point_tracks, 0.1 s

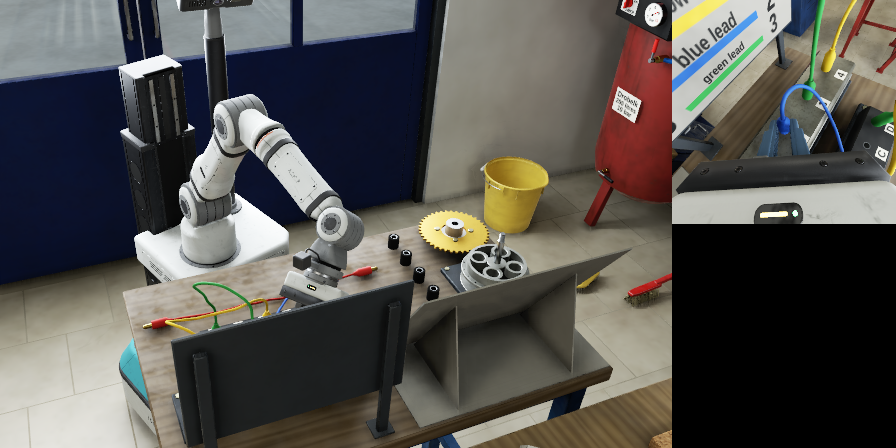R -73 216 1262, -36 93 -8, -86 -30 40, 15. Base. Camera 1030, 3 -81 -59
0: (318.6, 281.3, 1.271)
1: (302.5, 348.2, 1.255)
2: (285.7, 340.8, 1.269)
base: (0.000, 0.000, 0.000)

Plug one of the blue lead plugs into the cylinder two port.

0: (319.7, 282.5, 1.274)
1: (299.1, 347.4, 1.259)
2: (289.5, 343.0, 1.267)
